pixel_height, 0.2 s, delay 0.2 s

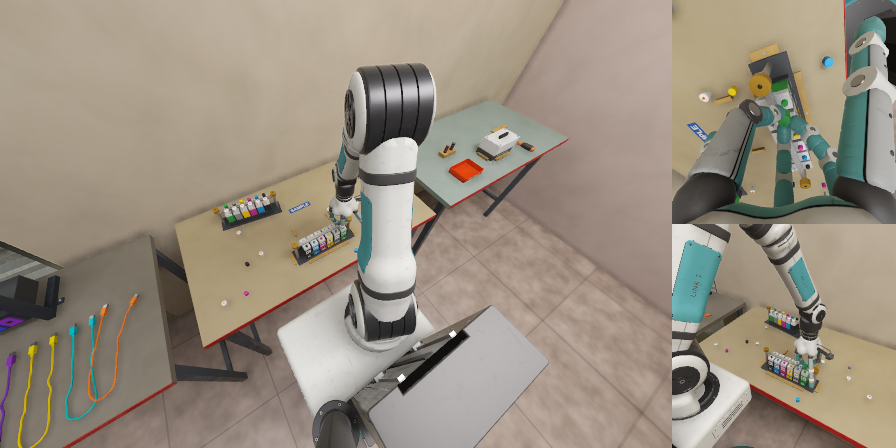R 29 732 531, 0 100 0, -65 0 -76, 10, tips 0 -11 146, 100 -33 140, 8 11 146, -8 11 146, -89 -29 145. Base. Camera 861, 0 82 58, 100 0 0

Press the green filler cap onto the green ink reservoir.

R342221124500500500490t500515491i500500501m490489492r509489492l500500500 B500500500
